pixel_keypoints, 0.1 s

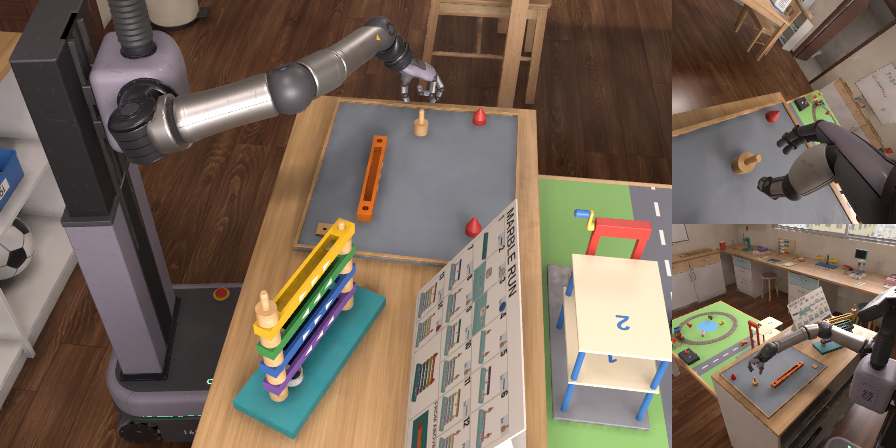R 185 -280 1714, 2 70 71, 100 -7 4, 43, tips 13 11 105, 19 67 106, 5 67 105, -9 34 56. Base. Camera 1961, -3 -70 -71

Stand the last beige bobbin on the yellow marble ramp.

R587249512572318512597315512t501499500i500501500m500500500 B500500500
